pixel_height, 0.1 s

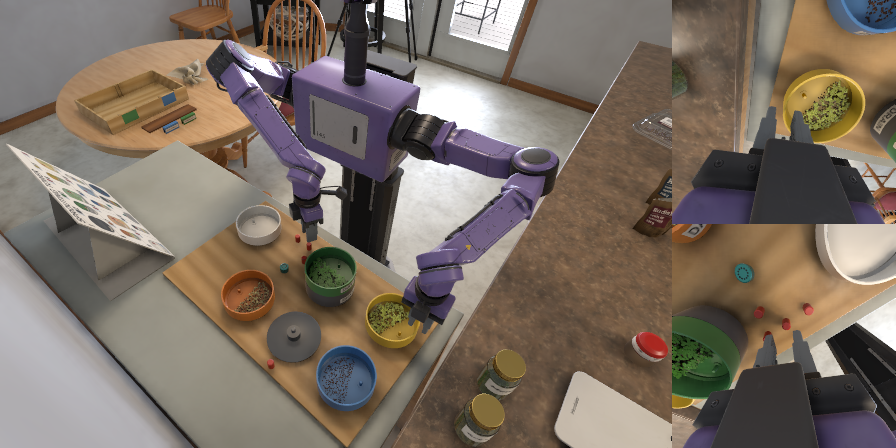R -57 791 699, 1 100 0, -39 1 92, 26. L 207 788 429, 0 100 0, -82 0 57, 24. Base. Camera 878, 1 73 68, 100 -2 0

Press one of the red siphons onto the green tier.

R308234073501496501500 L419322089 B500500500
